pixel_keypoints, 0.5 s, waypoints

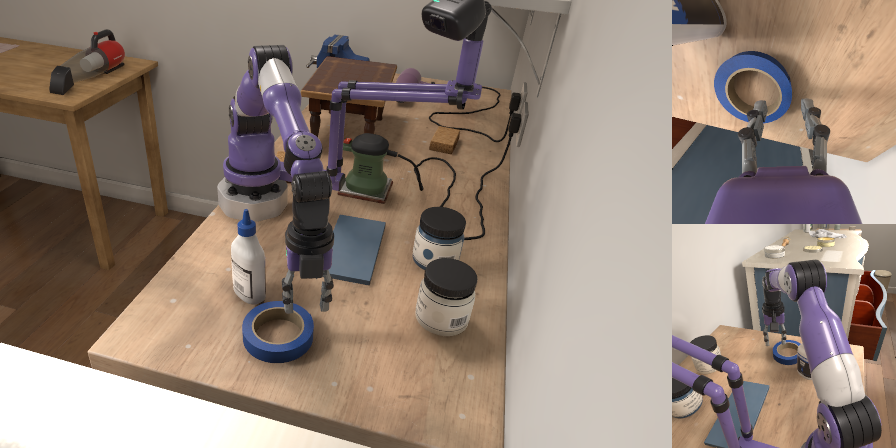R -45 122 838, -6 83 56, 99 -3 15, 42. Camera 1518, 6 -83 -56

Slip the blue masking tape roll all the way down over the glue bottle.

R475530505450623505493620505
